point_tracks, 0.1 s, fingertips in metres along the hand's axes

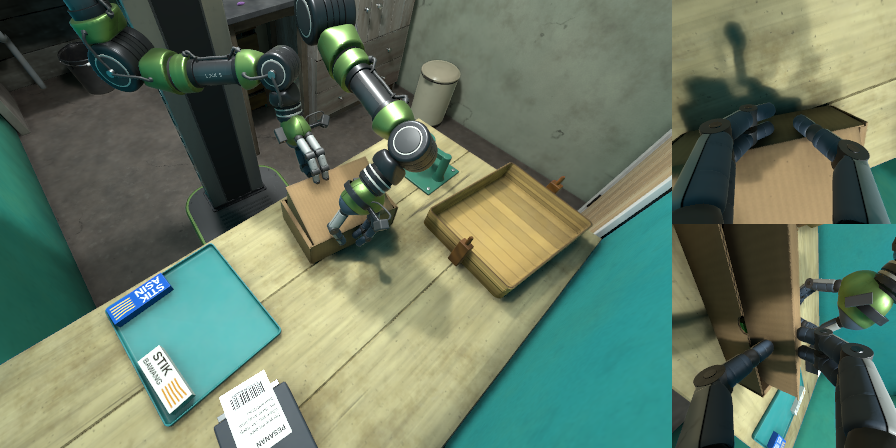R -42 -105 701, 42 91 3, 30 -11 -95, 25, tips 0 -20 143, 12 21 146, -12 22 146. L 32 30 673, -17 69 70, -93 13 -35, 20, tips 0 19 145, 12 -18 147, -12 -18 146. Base. Camera 1413, 5 -57 -82
0: (293.9, 128.2, 0.697)
1: (314.0, 179.2, 0.722)
2: (318.8, 174.3, 0.679)
3 thumb: (0.000, -0.020, 0.143)
4 index: (0.012, 0.021, 0.146)
5 middle: (-0.012, 0.022, 0.146)
10: (362.2, 195.3, 0.589)
11: (341.1, 238.2, 0.666)
12: (357.8, 235.6, 0.680)
13 thumb: (0.000, 0.019, 0.145)
14 index: (0.012, -0.018, 0.147)
15 middle: (-0.012, -0.018, 0.146)
base: (0.000, 0.000, 0.000)

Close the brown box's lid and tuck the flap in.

0: (293.3, 125.1, 0.695)
1: (311.9, 176.9, 0.727)
2: (317.5, 172.4, 0.681)
3 thumb: (0.000, -0.023, 0.143)
4 index: (0.012, 0.024, 0.146)
5 middle: (-0.012, 0.024, 0.146)
10: (362.0, 195.0, 0.591)
11: (340.8, 237.8, 0.668)
12: (357.8, 235.2, 0.682)
